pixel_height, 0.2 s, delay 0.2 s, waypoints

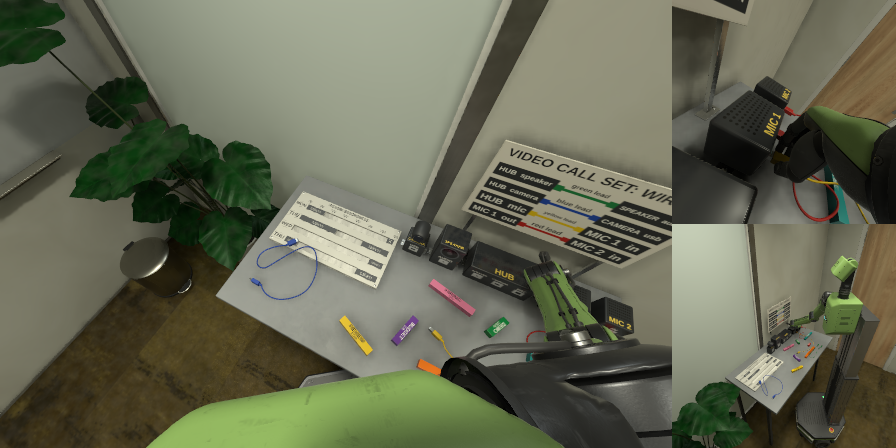R 613 807 215, 13 99 0, 87 -11 -49, 12, tips 14 34 124, 24 60 125, 6 60 125, -10 43 56. Base. Head -9 57. Camera 845, 0 84 54, 100 0 0

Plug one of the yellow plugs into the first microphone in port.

R552312036500500499489t503527489i498488496m500489496r500500500 B500500500 E501500
